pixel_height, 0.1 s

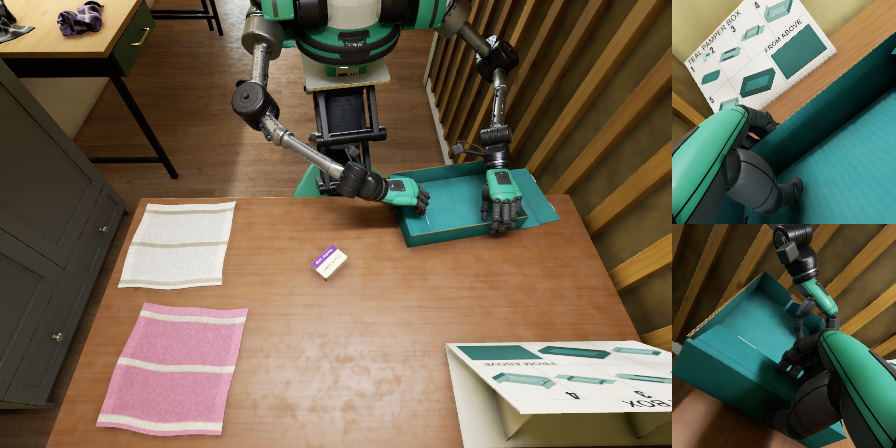R 184 721 528, 28 96 6, 94 -29 18, 42, tips 16 19 124, 21 75 125, 3 76 124, -12 72 122, -28 75 109. L 405 748 496, 0 91 -41, -3 41 91, 42, tips 16 -24 123, 21 -83 125, 4 -79 125, -12 -75 122, -27 -89 109. Base. Camera 774, 0 84 55, 100 0 0

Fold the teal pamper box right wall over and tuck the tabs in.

R406204057500500507498t500500500i499500500m500497500r501499499l500500500 L486223012501499500507t499509501i500503500m500500500r500501500l499499500 B500500500
